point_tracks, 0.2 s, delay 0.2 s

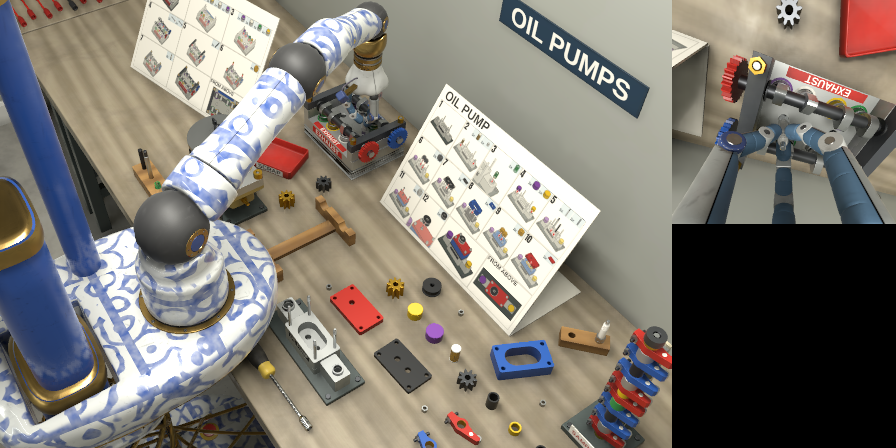R 65 -238 1725, -1 67 74, -39 -68 62, 6, tips 0 -12 147, 9 4 147, -10 5 146. Base. Camera 1236, 1 -67 -74
0: (366.1, 73.1, 1.637)
1: (366.5, 120.3, 1.717)
2: (361.7, 113.4, 1.733)
3: (0.000, -0.012, 0.147)
4: (0.009, 0.004, 0.147)
5: (-0.010, 0.005, 0.146)
base: (0.000, 0.000, 0.000)

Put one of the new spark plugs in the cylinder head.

0: (365.8, 73.3, 1.638)
1: (361.6, 119.3, 1.721)
2: (365.7, 114.3, 1.733)
3: (0.000, 0.002, 0.139)
4: (-0.007, -0.005, 0.136)
5: (0.004, -0.005, 0.137)
